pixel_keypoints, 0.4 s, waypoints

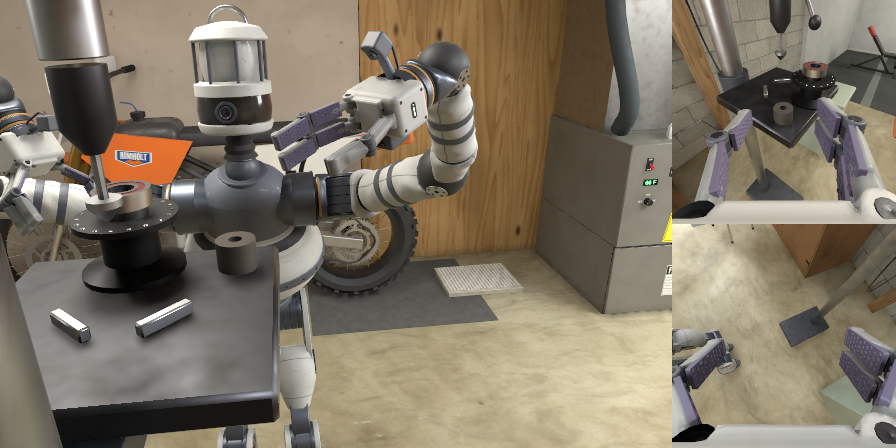R -407 -10 820, 56 83 0, -38 25 -89, 120. L -25 -75 569, -70 53 -48, -67 -26 69, 72. Camera 1410, -3 -93 -37

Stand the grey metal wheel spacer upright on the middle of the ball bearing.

R194393500271474500197507500 L484433432377509414434544412
